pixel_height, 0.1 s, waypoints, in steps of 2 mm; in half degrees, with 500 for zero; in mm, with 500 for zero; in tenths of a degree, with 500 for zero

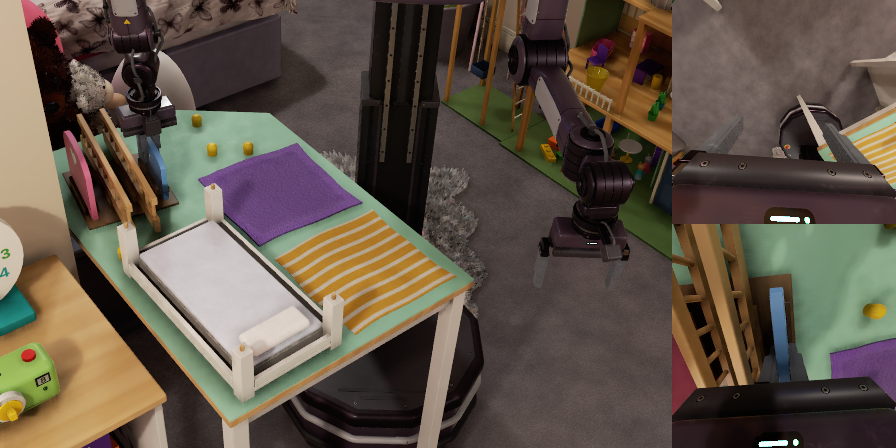R -345 1156 1525, 0 100 0, 89 0 46, 11. L 437 1055 1079, -1 100 0, -100 -1 1, 110. Base. Camera 1964, 2 66 75, 100 -4 0

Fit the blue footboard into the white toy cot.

R147141424499500499489 L574279454500500500500 B500500500
